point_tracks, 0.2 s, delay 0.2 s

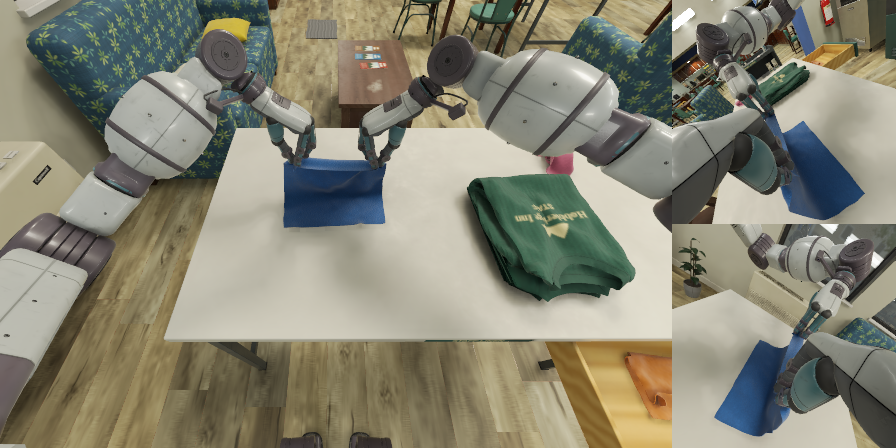R 103 -162 673, -2 58 81, -100 -4 1, 0, tips 20 48 154, 31 62 155, 6 61 155. L -98 -166 670, 3 58 81, -100 -1 4, 0, tips 19 -46 153, 30 -59 154, 6 -61 154. Base. Head 0 55. Camera 1425, 0 -57 -82
0: (383.6, 115.8, 0.576)
1: (379.6, 159.2, 0.673)
2: (371.7, 158.8, 0.674)
3: (0.020, 0.048, 0.154)
4: (0.031, 0.062, 0.155)
5: (0.006, 0.061, 0.155)
10: (287.9, 113.1, 0.573)
11: (292.1, 156.8, 0.671)
12: (300.0, 156.8, 0.670)
13: (0.019, -0.046, 0.153)
14: (0.030, -0.059, 0.154)
15: (0.006, -0.061, 0.154)
base: (0.000, 0.000, 0.000)
head: (-0.001, 0.961)

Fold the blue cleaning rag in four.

0: (379.9, 116.3, 0.624)
1: (376.7, 156.6, 0.721)
2: (369.3, 156.3, 0.722)
3: (0.023, 0.069, 0.147)
4: (0.029, 0.049, 0.149)
5: (0.007, 0.055, 0.151)
10: (291.5, 113.3, 0.620)
11: (294.8, 154.0, 0.718)
12: (302.4, 154.0, 0.717)
13: (0.023, -0.063, 0.147)
14: (0.029, -0.049, 0.150)
15: (0.007, -0.057, 0.152)
head: (-0.001, 0.959)
